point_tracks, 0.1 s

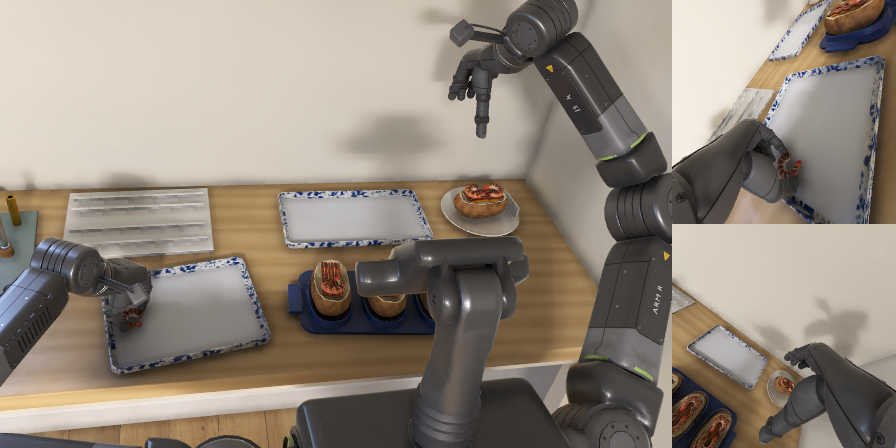R 214 -183 1055, -11 77 63, -20 -64 74, 96, tips 15 -12 123, 21 106 124, 4 106 125, -13 107 122, -28 104 102. L -342 153 1099, -11 77 63, -37 56 -74, 22, tips 15 -21 124, 15 -71 125, 7 -44 74, -10 -40 66, -21 -39 60. Base. Camera 1732, 11 -77 -63
0: (486.2, 40.1, 0.979)
1: (480.4, 129.2, 1.012)
2: (455.2, 92.6, 1.098)
3: (0.015, -0.012, 0.123)
4: (0.021, 0.106, 0.124)
5: (0.004, 0.106, 0.125)
6: (-0.013, 0.107, 0.122)
7: (-0.028, 0.104, 0.102)
10: (125.2, 261.8, 1.023)
11: (124.7, 321.9, 1.084)
12: (139.4, 305.4, 1.115)
13: (0.015, -0.021, 0.124)
14: (0.015, -0.071, 0.125)
15: (0.007, -0.044, 0.074)
16: (-0.010, -0.040, 0.066)
17: (-0.021, -0.039, 0.060)
base: (0.000, 0.000, 0.000)

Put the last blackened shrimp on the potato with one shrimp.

0: (486.3, 40.1, 0.979)
1: (480.4, 129.3, 1.012)
2: (455.2, 92.6, 1.098)
10: (125.2, 261.7, 1.023)
11: (127.5, 318.7, 1.090)
12: (136.6, 308.4, 1.109)
13: (0.016, -0.029, 0.123)
14: (0.016, -0.064, 0.124)
15: (0.007, -0.044, 0.071)
16: (-0.010, -0.040, 0.064)
17: (-0.021, -0.039, 0.057)
